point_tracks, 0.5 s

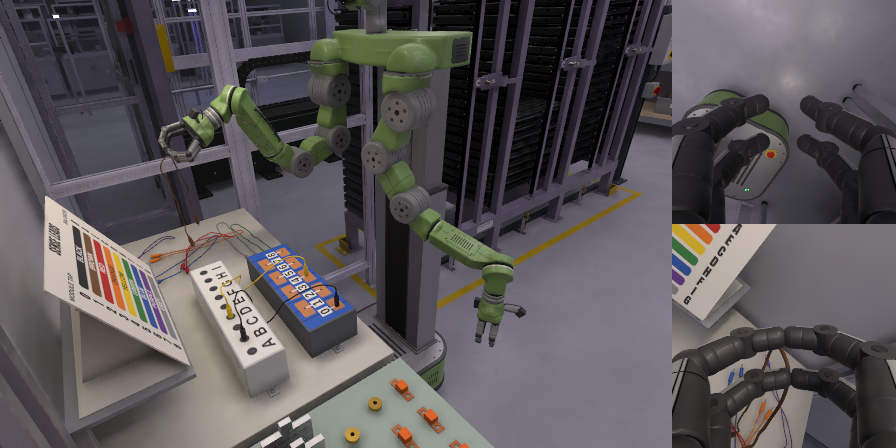R -472 -193 1103, -70 67 -23, -70 -71 9, 0, tips 18 -5 131, 18 6 131, -18 12 130, -18 -1 131. L 461 344 1211, 6 87 48, -48 45 -75, 24, tips 18 20 146, 18 -20 147, -18 -20 147, -18 20 147. Base. Camera 1586, -6 -87 -49
0: (199.3, 127.1, 1.131)
1: (167.9, 156.0, 1.102)
2: (163.1, 151.0, 1.104)
3: (0.018, -0.005, 0.131)
4: (0.018, 0.006, 0.131)
5: (-0.018, 0.012, 0.130)
6: (-0.018, -0.001, 0.131)
10: (490.6, 305.1, 1.153)
11: (484.3, 340.3, 1.195)
12: (487.0, 330.8, 1.228)
13: (0.018, 0.020, 0.146)
14: (0.018, -0.020, 0.147)
15: (-0.018, -0.020, 0.147)
16: (-0.018, 0.020, 0.147)
base: (0.000, 0.000, 0.000)

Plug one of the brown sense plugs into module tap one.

0: (203.3, 146.2, 1.123)
1: (174.6, 177.9, 1.090)
2: (169.0, 172.9, 1.088)
3: (0.018, 0.001, 0.127)
4: (0.018, -0.004, 0.125)
5: (-0.018, 0.003, 0.126)
6: (-0.018, 0.008, 0.125)
10: (490.7, 305.2, 1.153)
11: (484.4, 340.3, 1.195)
12: (487.1, 330.9, 1.227)
16: (-0.018, 0.019, 0.147)
